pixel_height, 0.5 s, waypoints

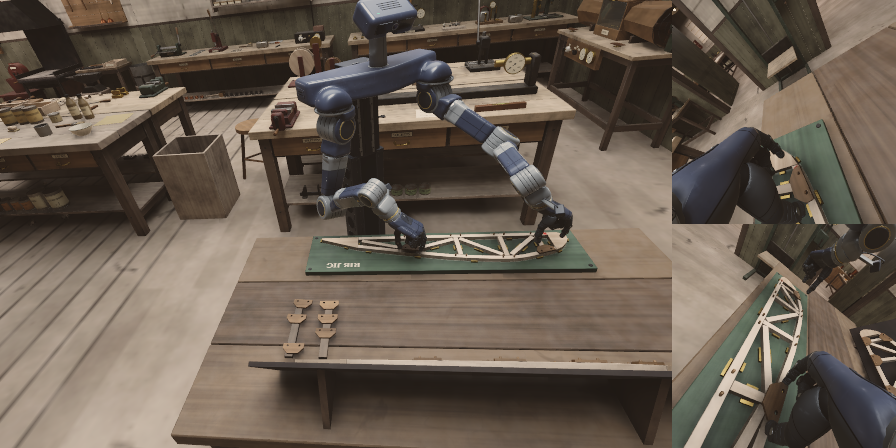R 165 754 894, 0 100 0, 96 0 -26, 34, tips 15 13 124, 15 78 125, 7 45 63, -10 42 56, -22 42 51. L 576 717 846, 0 100 0, -98 0 -20, 43, tips 15 -7 125, 15 -86 126, 6 -44 74, -10 -40 66, -21 -39 59. Base. Camera 807, -6 58 81, 99 10 0

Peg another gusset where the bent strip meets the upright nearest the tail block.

R410247047500500500503t500497500i500502500m500500500r500499500l501499501 L550236089500500500499t499500500i500501500m500500499r500500500l500500500 B500500500
